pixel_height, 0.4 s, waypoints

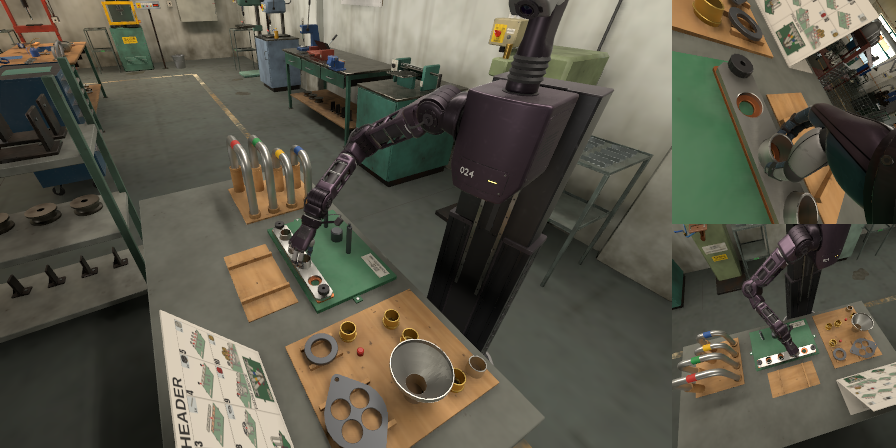R -96 695 736, -7 100 5, -51 1 -86, 35, tips 13 14 105, 20 61 105, 6 62 105, -8 35 47, -18 35 43. Base. Camera 741, 0 60 80, 100 -1 0

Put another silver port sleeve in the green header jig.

R303260040497500495485t501513498i499493499m500494499r500500500l501499501 B500500500
